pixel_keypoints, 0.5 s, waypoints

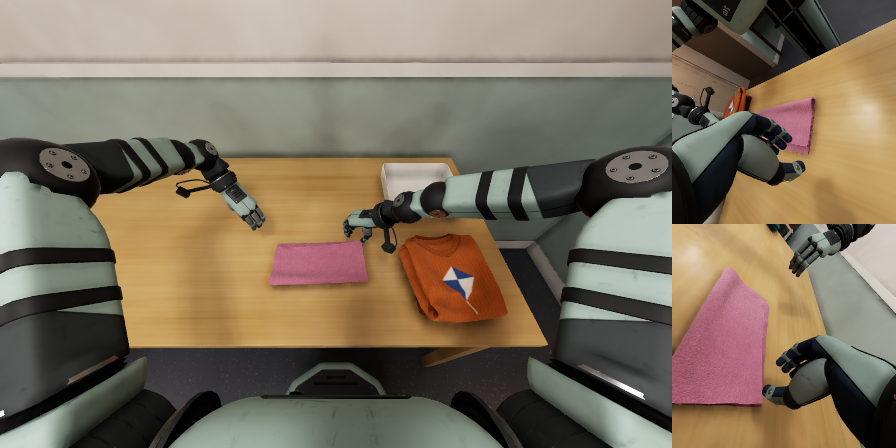R 58 36 647, -5 58 81, -88 -41 24, 30, tips 13 18 104, 17 61 105, 4 61 105, -10 61 102. L -242 -5 628, 0 54 84, -79 -52 33, 28, tips 12 -19 104, 18 -60 105, 4 -59 105, -10 -60 102. Base. Head 0 52. Camera 618, 0 -61 -79

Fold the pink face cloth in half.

R521509525524544528510545509t500500500i500499500m500499500r500500500 L367466467377510453397512476t500500501i500500500m500500500r500500500 B500500500
